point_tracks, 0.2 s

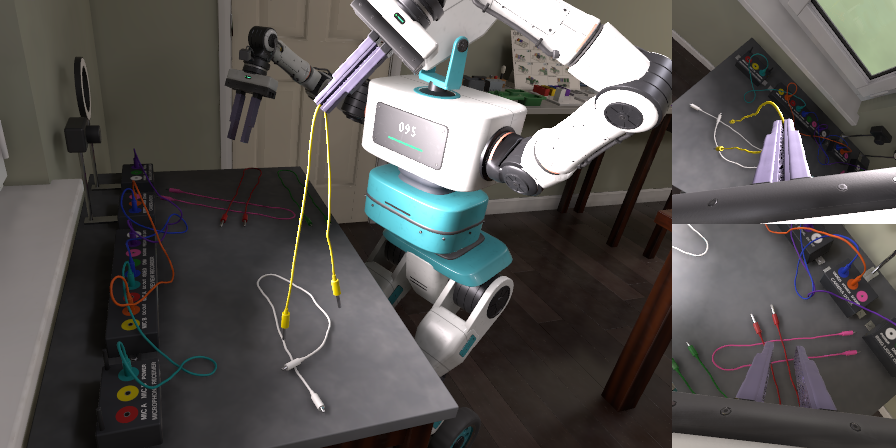R -257 -231 1322, -26 96 9, -91 -28 32, 30. L -14 -181 743, -70 68 24, -69 -72 4, 3. Base. Camera 1370, 9 -88 -47
0: (248.8, 90.8, 1.312)
1: (245.4, 137.6, 1.314)
2: (229.6, 133.4, 1.330)
10: (383.8, 39.0, 0.714)
11: (320.1, 95.2, 0.743)
12: (330.7, 106.3, 0.742)
base: (0.000, 0.000, 0.000)

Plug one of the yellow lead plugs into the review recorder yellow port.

10: (383.8, 38.9, 0.714)
11: (320.7, 95.7, 0.743)
12: (330.2, 105.6, 0.742)
